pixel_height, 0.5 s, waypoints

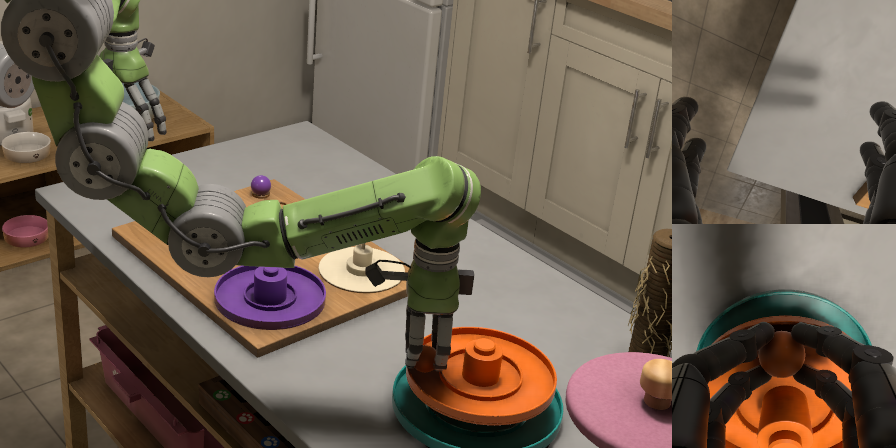R 169 896 1268, 0 100 0, 2 0 100, 12, tips 20 -14 145, 18 14 146, -18 15 146, -18 -18 146. L -357 872 1950, 0 100 0, 87 0 -50, 126, tips 18 74 147, 18 -74 147, -18 -74 147, -18 74 147. Base. Camera 982, 2 48 88, 100 -5 0

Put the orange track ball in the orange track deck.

R424356081500500500507t500496500i500503500m500504500r500496500 L123121110500500500500 B500500500
